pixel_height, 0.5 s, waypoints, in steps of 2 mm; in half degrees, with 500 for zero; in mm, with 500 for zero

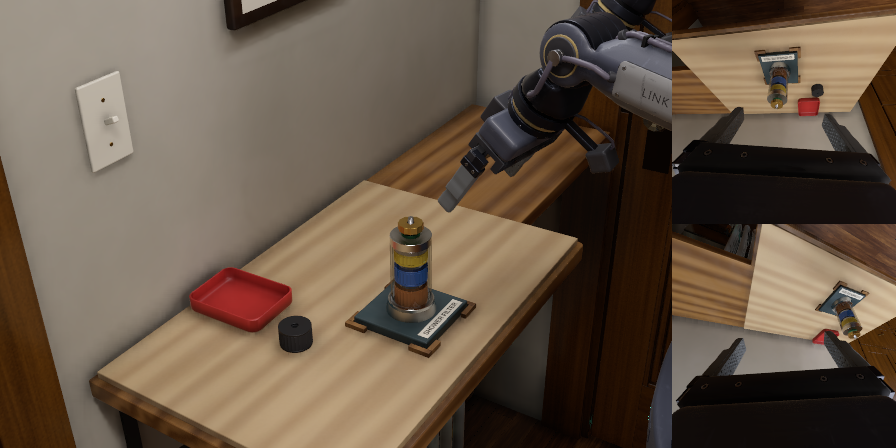R 301 485 1219, -54 84 9, -16 0 -99, 110. L 151 486 935, -38 84 39, -72 0 -70, 110. Camera 1627, -2 50 87, 100 5 0

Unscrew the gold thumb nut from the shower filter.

R533127551500468500500 L446187555475517483439
